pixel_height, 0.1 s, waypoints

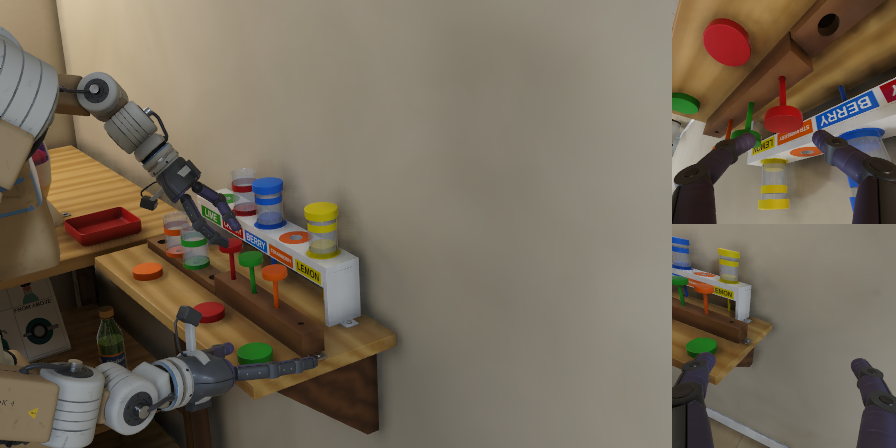R -121 628 1146, 63 21 75, 78 -16 -61, 126, tips 0 -74 146, 0 74 147. L -210 615 1559, 63 77 -12, 19 0 98, 53, tips 0 35 146, 0 -35 147. Base. Camera 741, -2 36 93, 100 4 0

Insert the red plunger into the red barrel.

R264355113500500500500 L227237115500500499499t500499500i500501500 B500500500
